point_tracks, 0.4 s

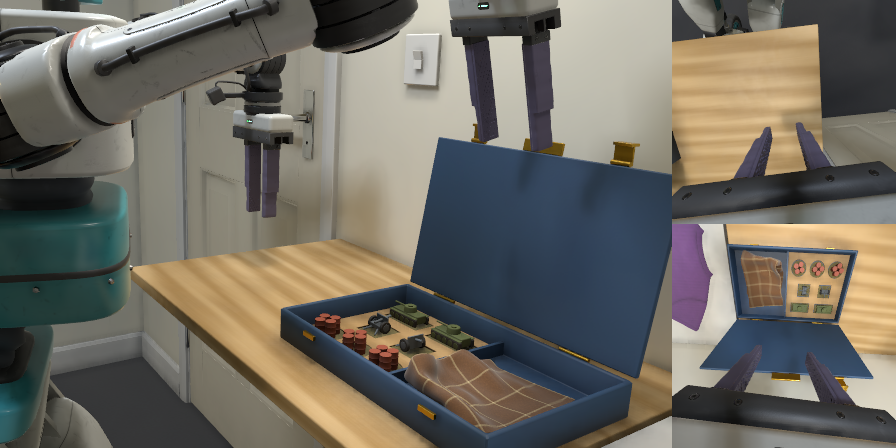R 209 -106 811, 18 92 34, -47 -22 85, 79. L -132 -29 1214, -4 97 22, -59 -20 78, 44. Base. Camera 364, 3 -97 -23
0: (502.2, 29.7, 0.770)
1: (543.0, 138.1, 0.769)
2: (484.6, 128.7, 0.854)
10: (261.1, 138.4, 1.187)
11: (251.2, 203.2, 1.239)
12: (269.5, 209.9, 1.189)
base: (0.000, 0.000, 0.000)

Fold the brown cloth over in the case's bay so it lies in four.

0: (489.1, 64.5, 0.748)
1: (514.2, 178.7, 0.743)
2: (482.4, 164.0, 0.824)
10: (261.2, 138.6, 1.187)
11: (251.3, 203.3, 1.239)
12: (269.6, 210.0, 1.189)
